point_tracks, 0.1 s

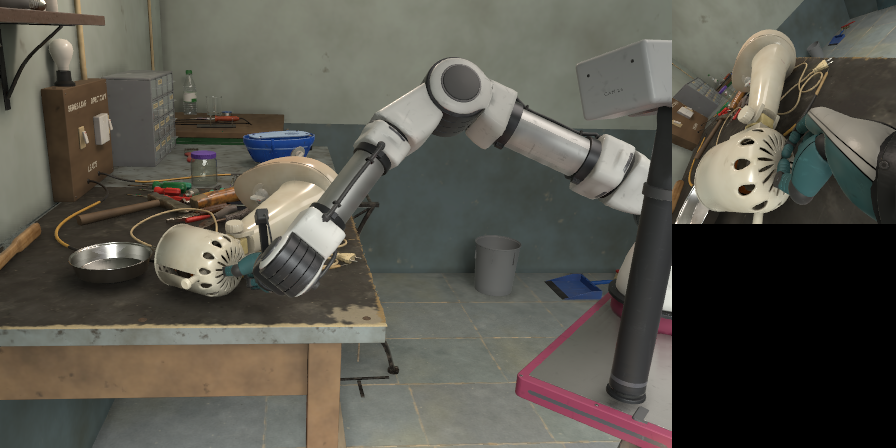R -183 84 1058, -85 19 50, 51 2 86, 0, tips 18 37 106, 19 55 108, 7 44 65, -10 42 58. Camera 457, 3 -95 -30
0: (285.7, 260.4, 0.998)
1: (226.8, 271.4, 1.049)
2: (234.3, 270.8, 1.067)
3: (0.018, 0.037, 0.106)
4: (0.019, 0.055, 0.108)
5: (0.007, 0.044, 0.065)
6: (-0.010, 0.042, 0.058)

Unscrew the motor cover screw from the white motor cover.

0: (281.2, 261.2, 0.990)
1: (226.9, 273.2, 1.052)
2: (234.6, 269.5, 1.068)
3: (0.018, 0.043, 0.103)
4: (0.020, 0.049, 0.105)
5: (0.007, 0.045, 0.064)
6: (-0.010, 0.043, 0.057)
